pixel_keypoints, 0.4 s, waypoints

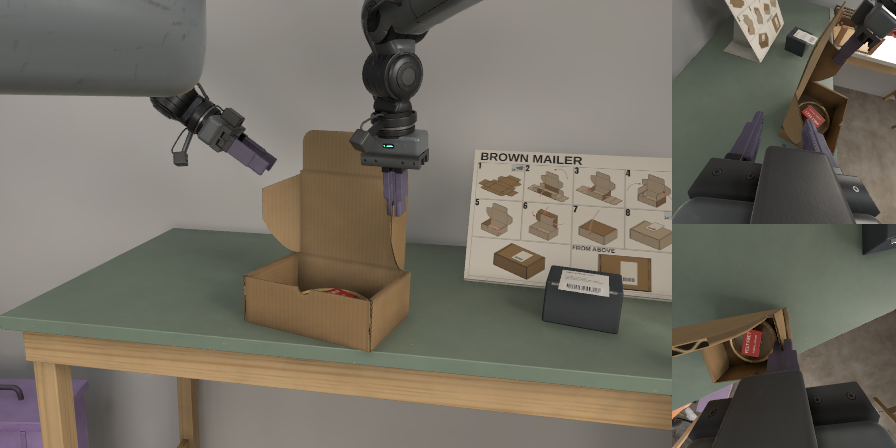R 97 -28 879, 7 91 40, 90 12 -43, 2. L -135 -114 1028, 80 59 4, -11 22 -97, 56. Base. Camera 376, 2 -97 -23

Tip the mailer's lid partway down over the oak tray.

R557364501554471499564473502 L384389563420433528441427520 B500500500
